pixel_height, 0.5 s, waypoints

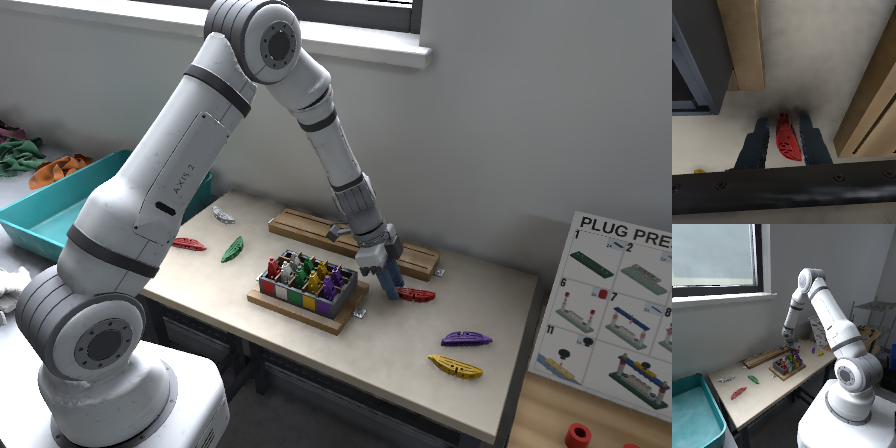R 119 671 745, 39 91 -16, 38 0 93, 30. Base. Camera 688, 0 57 82, 100 0 0

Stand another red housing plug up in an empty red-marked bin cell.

R394286017500500500483 B500500500
